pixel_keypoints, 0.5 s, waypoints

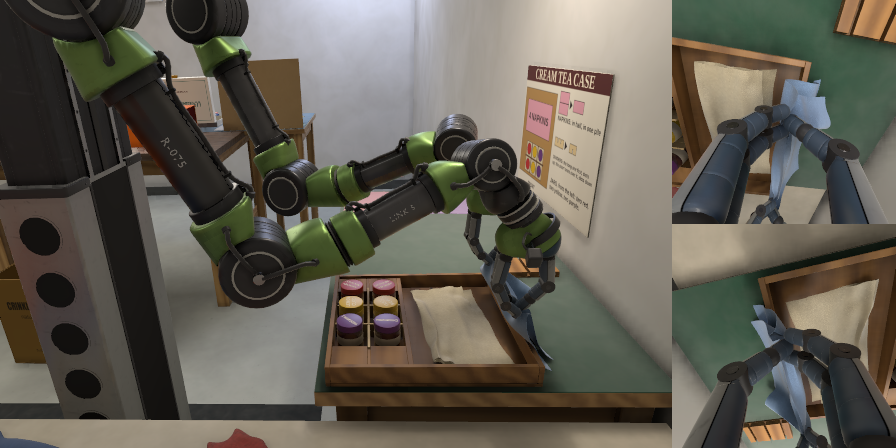R 288 126 722, 5 94 35, -98 -1 17, 0, tips 0 1 144, 12 9 146, -12 3 146. L 291 59 887, 5 94 35, 100 -5 -1, 0, tips 0 8 146, 12 -3 147, -12 -1 146. Base. Camera 487, -5 -93 -35

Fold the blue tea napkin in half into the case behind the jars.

R658531513659635513647634513t500519489i500484492m500484491 L626471514629558513616559513t500476487i500519490m500517490 B500500500
